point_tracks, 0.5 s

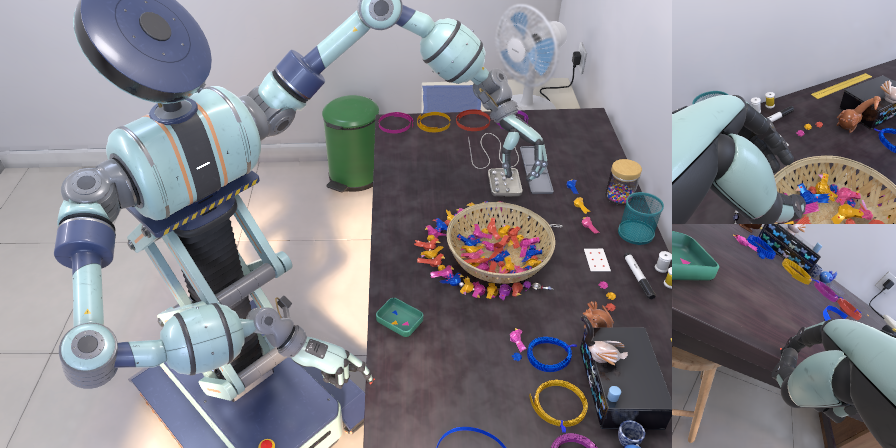R 9 325 1352, 25 76 60, 92 0 -39, 0, tips 33 78 94, 29 108 122, 5 40 64, -10 38 59. L 425 -116 1513, -14 98 15, -93 -18 32, 31, tips 15 -24 124, 21 -70 125, 4 -71 125, -12 -70 121. Camera 1133, -8 -75 -66
0: (324.0, 342.4, 1.280)
1: (334.9, 379.7, 1.355)
2: (343.8, 380.6, 1.348)
3: (0.033, 0.078, 0.094)
4: (0.029, 0.108, 0.122)
5: (0.005, 0.040, 0.064)
6: (-0.010, 0.038, 0.059)
10: (528.2, 121.1, 1.495)
11: (507.3, 171.2, 1.521)
12: (530.0, 174.8, 1.504)
13: (0.015, -0.024, 0.124)
14: (0.021, -0.070, 0.125)
15: (0.004, -0.071, 0.125)
16: (-0.012, -0.070, 0.121)

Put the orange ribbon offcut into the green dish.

0: (322.6, 339.8, 1.265)
1: (334.2, 377.3, 1.341)
2: (343.4, 377.6, 1.334)
3: (0.033, 0.078, 0.095)
4: (0.029, 0.107, 0.123)
10: (528.5, 121.2, 1.495)
11: (507.5, 171.4, 1.521)
12: (530.1, 174.9, 1.504)
13: (0.015, -0.024, 0.125)
14: (0.021, -0.070, 0.126)
